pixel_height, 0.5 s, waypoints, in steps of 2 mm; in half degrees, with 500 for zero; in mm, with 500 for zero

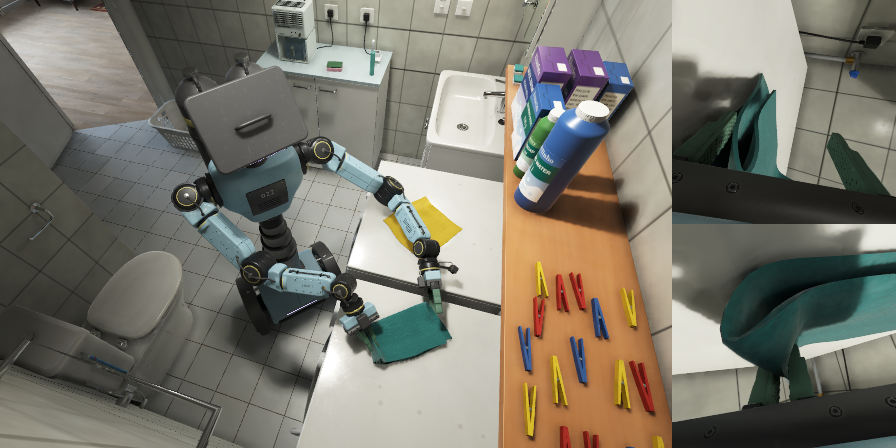R 83 1079 315, 42 61 -67, 85 -1 52, 10. L 296 1059 417, 6 30 -95, -11 -95 -30, 100. Camera 1975, -2 81 59, 100 3 0

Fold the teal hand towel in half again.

R370345448500500501495 L435310458500500500501
